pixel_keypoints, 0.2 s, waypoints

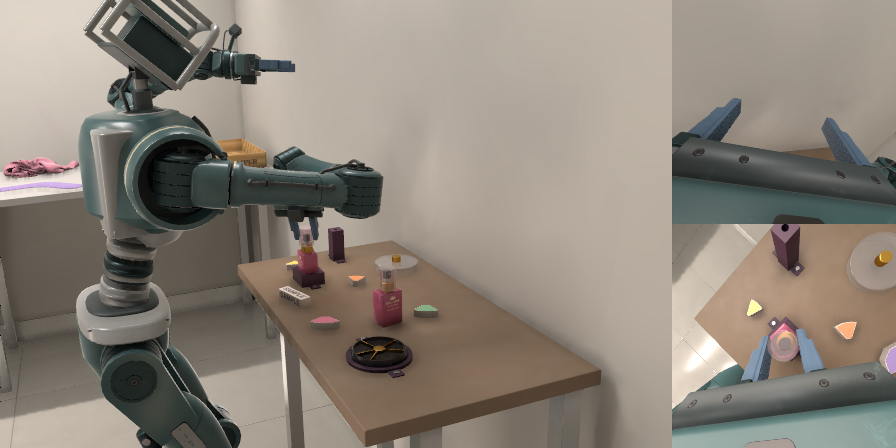R -71 24 1627, 13 74 66, 97 2 -22, 34. L -114 -378 1646, 100 3 -1, -2 17 -98, 110. Base. Camera 595, -4 -96 -28

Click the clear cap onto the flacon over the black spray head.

R462464502466522500474522504 L402262500
